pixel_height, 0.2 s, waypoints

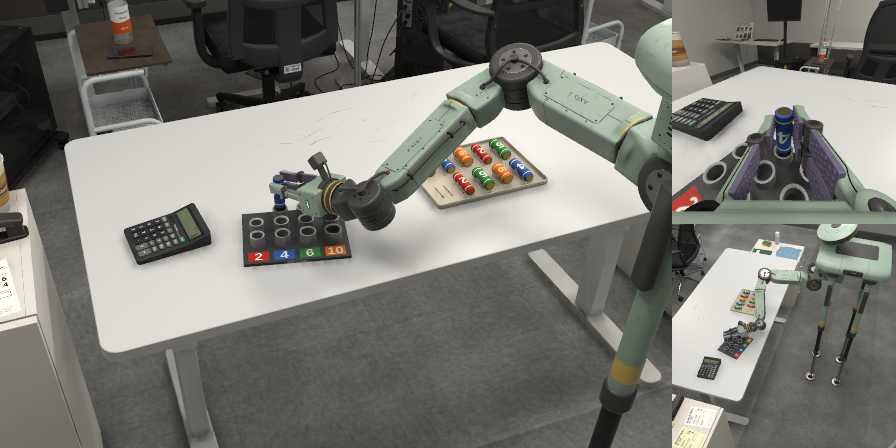R -114 864 1263, -69 28 67, 70 0 72, 21. Base. Camera 956, -1 61 80, 100 1 0

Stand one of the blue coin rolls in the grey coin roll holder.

R282187085500500500491 B500500500
